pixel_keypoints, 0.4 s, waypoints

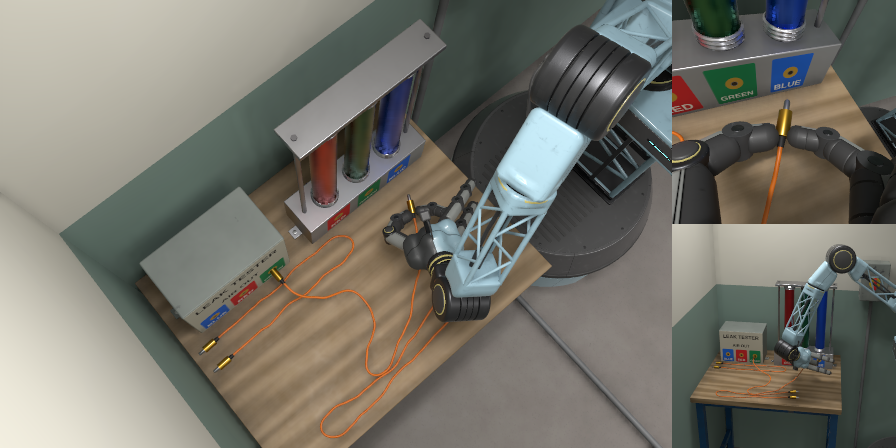R 161 -26 1435, -21 -57 80, 95 -32 2, 7, tips 0 -17 158, 30 126 155, 0 13 161, -30 123 158. Base. Camera 1448, 0 -29 -96

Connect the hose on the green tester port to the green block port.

R594528508560493507567485508t500513492i500500500m500478486r500500500 B500500500
